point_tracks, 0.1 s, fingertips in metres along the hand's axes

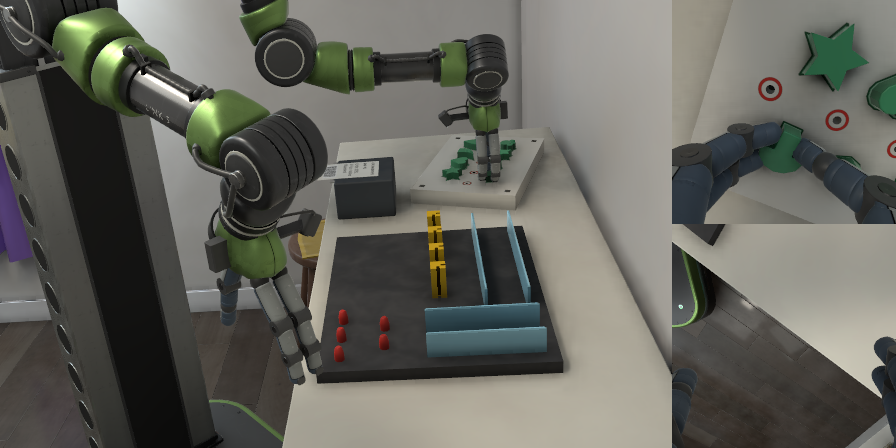R -77 123 894, 10 90 43, 63 27 -73, 126, tips 0 -75 146, 12 74 147, -12 74 147. L 288 -100 1580, 12 92 38, 6 -39 92, 13, tips 0 14 144, 12 -11 145, -12 -21 146. Base. Camera 656, -11 -90 -42
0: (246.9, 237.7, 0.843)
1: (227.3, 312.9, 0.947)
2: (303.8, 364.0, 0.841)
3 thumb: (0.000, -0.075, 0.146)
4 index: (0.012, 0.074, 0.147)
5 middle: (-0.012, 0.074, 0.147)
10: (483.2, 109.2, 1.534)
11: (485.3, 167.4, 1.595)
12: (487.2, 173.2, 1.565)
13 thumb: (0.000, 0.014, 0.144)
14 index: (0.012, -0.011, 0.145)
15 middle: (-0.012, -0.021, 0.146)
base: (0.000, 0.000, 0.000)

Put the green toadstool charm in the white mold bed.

0: (246.8, 237.7, 0.843)
1: (227.3, 312.9, 0.947)
2: (303.7, 364.0, 0.841)
10: (483.4, 109.2, 1.534)
11: (485.4, 167.4, 1.596)
12: (487.4, 173.3, 1.564)
13 thumb: (0.000, 0.016, 0.144)
14 index: (0.012, -0.013, 0.145)
15 middle: (-0.012, -0.022, 0.146)
